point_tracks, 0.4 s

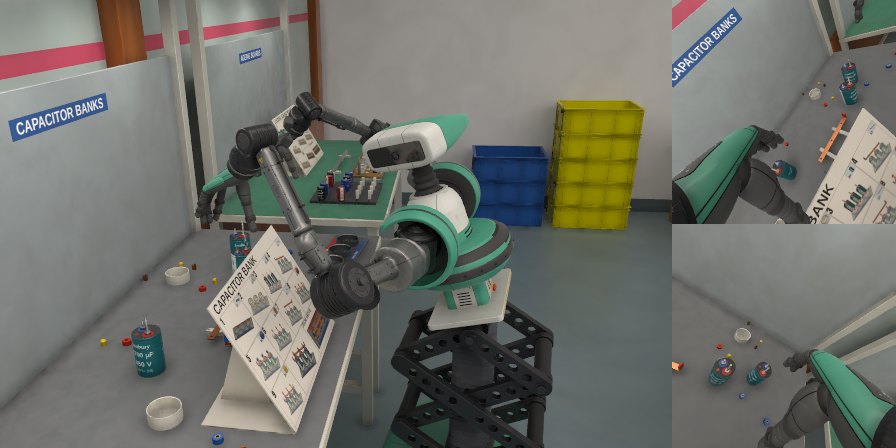R -172 -145 1726, 3 93 36, -94 -9 32, 96, tips 15 -12 123, 23 106 124, 6 106 125, -10 40 67, -21 39 59. L -219 -5 1270, 3 93 36, 81 20 -56, 96, tips 15 12 123, 21 -106 124, 4 -106 125, -13 -107 122, -28 -104 102. Base. Camera 784, -3 -93 -36
0: (272.6, 131.6, 1.684)
1: (293.9, 174.1, 1.708)
2: (257.3, 171.5, 1.745)
3: (0.015, -0.012, 0.123)
4: (0.023, 0.106, 0.124)
5: (0.006, 0.106, 0.125)
6: (-0.010, 0.040, 0.067)
7: (-0.021, 0.039, 0.059)
10: (226.5, 165.8, 1.227)
11: (251.6, 225.8, 1.238)
12: (212.8, 215.3, 1.303)
13: (0.015, 0.012, 0.123)
14: (0.021, -0.106, 0.124)
15: (0.004, -0.106, 0.125)
16: (-0.013, -0.107, 0.122)
17: (-0.028, -0.104, 0.102)
base: (0.000, 0.000, 0.000)

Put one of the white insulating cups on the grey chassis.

0: (273.0, 131.4, 1.684)
1: (294.2, 173.9, 1.708)
2: (257.6, 171.2, 1.745)
5: (0.005, 0.106, 0.125)
6: (-0.010, 0.040, 0.066)
7: (-0.021, 0.039, 0.060)
10: (227.1, 165.6, 1.227)
11: (252.1, 225.6, 1.238)
12: (213.3, 215.0, 1.303)
base: (0.030, 0.081, 0.119)
